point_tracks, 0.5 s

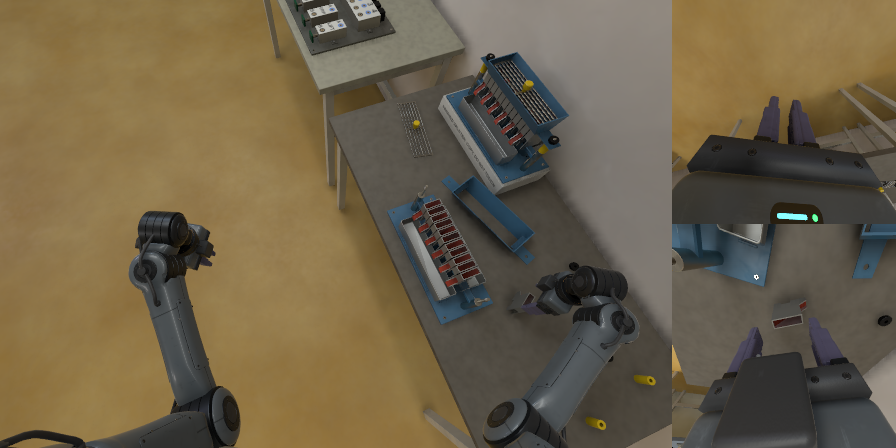R 537 200 815, 0 36 93, 67 -69 27, 68. L -332 87 781, 0 37 93, 17 -92 36, 17. Base. Camera 966, 0 -36 -93
0: (566.7, 290.4, 0.703)
1: (526.8, 309.9, 0.803)
2: (542.9, 285.1, 0.826)
10: (184.3, 242.4, 0.670)
11: (208.2, 249.8, 0.788)
12: (203.6, 263.6, 0.775)
base: (0.000, 0.000, 0.000)

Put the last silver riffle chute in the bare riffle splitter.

0: (565.2, 294.8, 0.726)
1: (526.8, 313.5, 0.826)
2: (541.5, 288.6, 0.851)
10: (184.2, 242.4, 0.670)
11: (208.1, 249.8, 0.788)
12: (203.5, 263.6, 0.775)
